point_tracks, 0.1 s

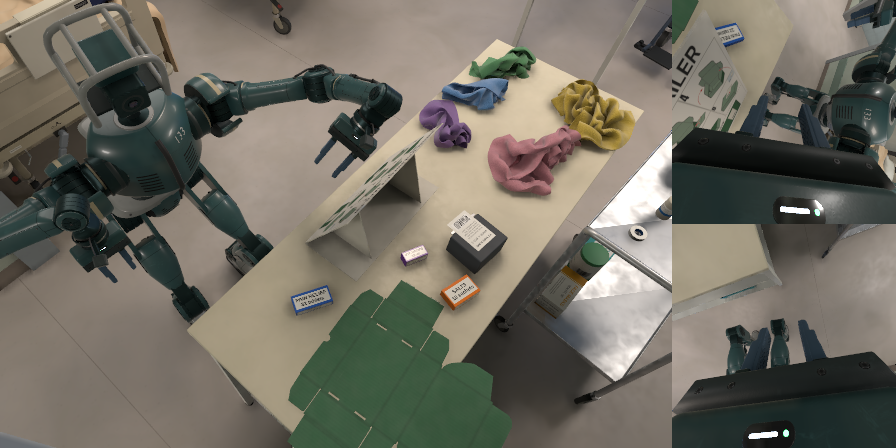R -505 110 1150, 15 64 75, -71 60 -37, 40. L -20 -141 1182, -62 65 44, -77 -60 -22, 44. Base. Camera 1248, 0 -53 -85
0: (94.2, 238.2, 1.060)
1: (131.8, 261.6, 1.161)
2: (109.6, 277.7, 1.139)
10: (358.7, 128.4, 1.130)
11: (316.5, 156.5, 1.176)
12: (336.9, 172.8, 1.189)
base: (0.000, 0.000, 0.000)

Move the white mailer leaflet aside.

0: (94.3, 238.3, 1.060)
1: (131.8, 261.7, 1.161)
2: (109.7, 277.8, 1.139)
10: (358.8, 128.5, 1.130)
11: (316.7, 156.6, 1.176)
12: (337.1, 173.0, 1.190)
base: (0.002, 0.025, -0.014)
